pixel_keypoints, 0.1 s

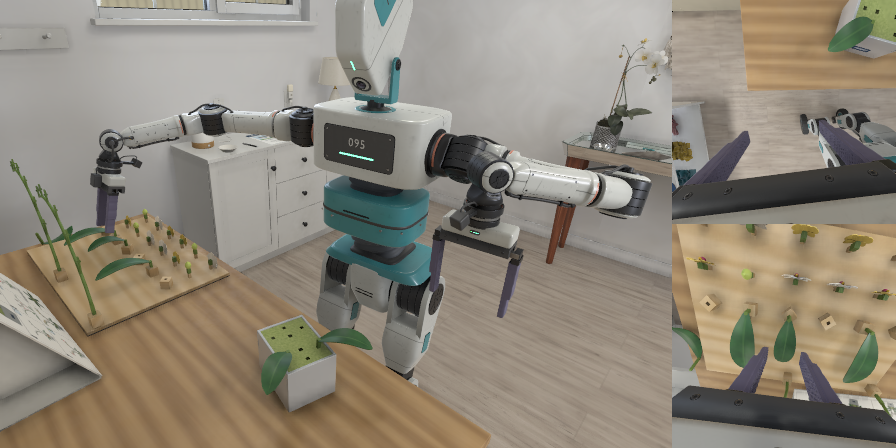R -703 4 1319, -20 95 25, 72 31 -62, 58. L 260 144 859, -2 90 43, -81 -27 52, 128. Base. Camera 713, 2 -90 -43

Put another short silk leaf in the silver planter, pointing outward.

R272457504265507505274520504 L639527500 B500500500
